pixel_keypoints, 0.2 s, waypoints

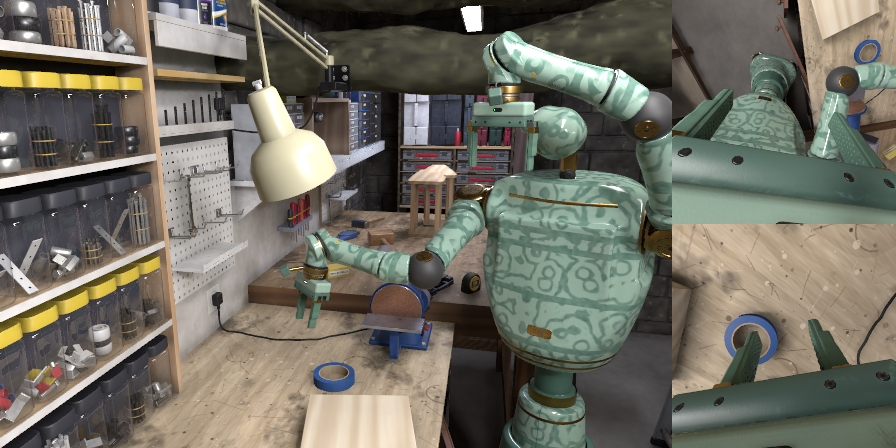R -82 259 1397, -19 97 16, -55 -24 80, 54. L 336 -126 1051, 2 97 23, -75 -14 64, 110. Camera 737, -2 -97 -23

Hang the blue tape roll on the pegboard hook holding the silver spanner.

R481605500487674505469660501 L665318500
